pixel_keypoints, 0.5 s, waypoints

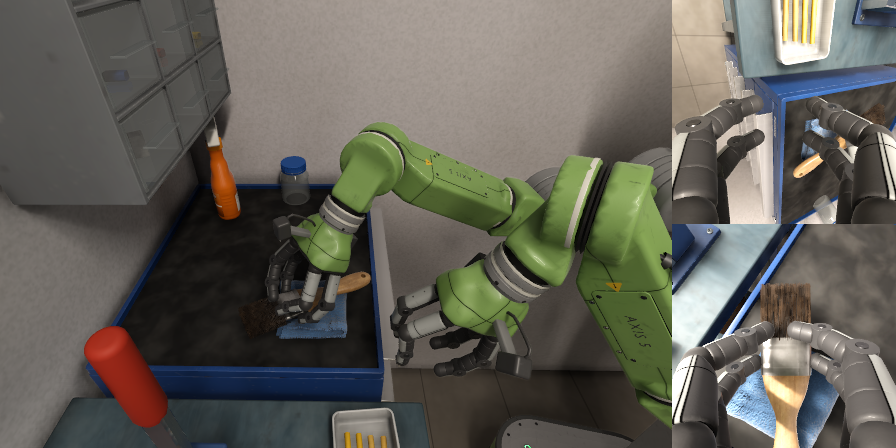R -75 117 556, -51 80 31, -50 -57 65, 10, tips 18 -15 143, 18 11 142, -18 32 146, -18 -29 146. L 108 155 458, -42 67 61, -91 -34 -25, 38, tips 18 27 147, 18 -27 147, -18 -27 146, -18 27 147. Camera 502, -1 -79 -61

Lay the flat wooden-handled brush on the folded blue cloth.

R489536524454635526447617520t500501499i500500500m500479495r500519495 L648604500563674500606693502t500500500i500500500m500499500r500500500
